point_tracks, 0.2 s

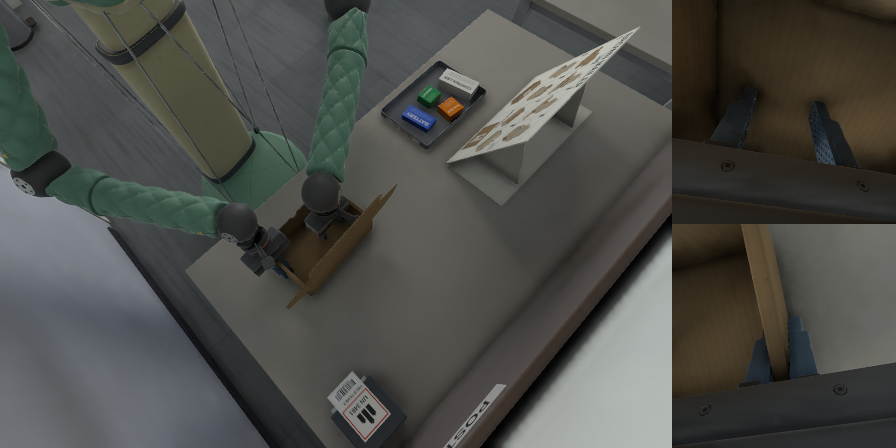R -128 122 936, 42 60 68, -66 72 -22, 10. L -13 8 980, 9 37 93, -66 72 -22, 50. Base. Camera 929, -9 -37 -93
0: (259.0, 244.4, 0.854)
1: (289.3, 266.1, 0.940)
2: (281.3, 274.7, 0.933)
10: (325.0, 208.2, 0.869)
11: (321.3, 235.6, 0.973)
12: (338.7, 216.8, 0.988)
base: (0.000, 0.000, 0.000)

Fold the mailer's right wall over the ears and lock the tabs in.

0: (261.2, 246.5, 0.869)
1: (290.3, 268.1, 0.954)
2: (283.2, 275.7, 0.948)
10: (324.9, 208.1, 0.868)
11: (321.3, 235.5, 0.972)
12: (338.6, 216.8, 0.987)
